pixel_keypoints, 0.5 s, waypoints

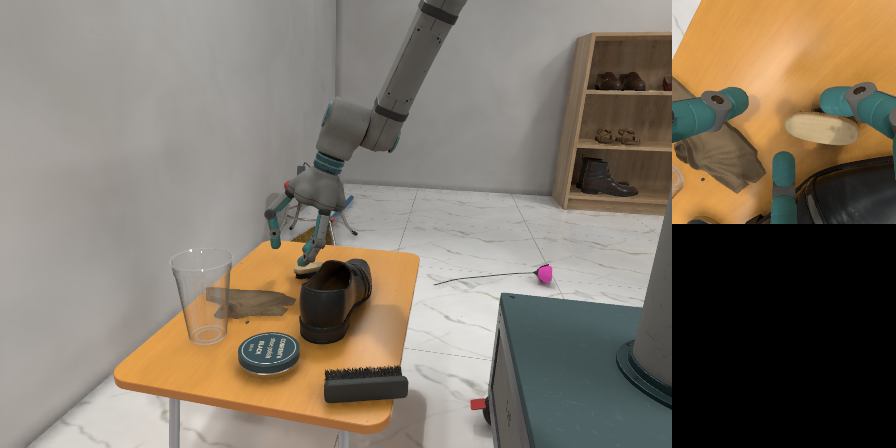R -84 52 967, -36 89 27, 93 36 5, 66, tips 0 -43 179, 37 22 179, -37 21 179. Camera 705, 1 -95 -30

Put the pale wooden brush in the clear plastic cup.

R480481512442545512481567511t500499500i500500500m500500500
